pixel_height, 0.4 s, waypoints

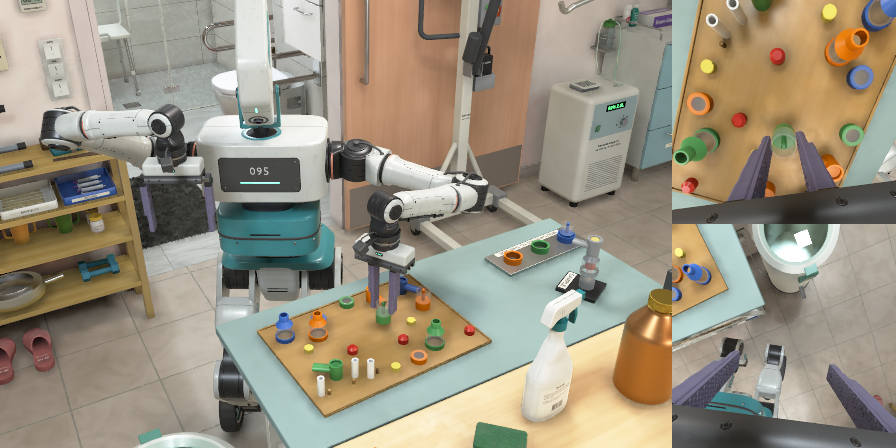R -375 805 1412, 0 100 0, -100 0 4, 128. L 90 969 1311, 0 100 0, -84 0 54, 36. Base. Camera 1030, -1 50 87, 100 2 0

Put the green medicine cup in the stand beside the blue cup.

R181224226 L393275129500500500495 B500500500
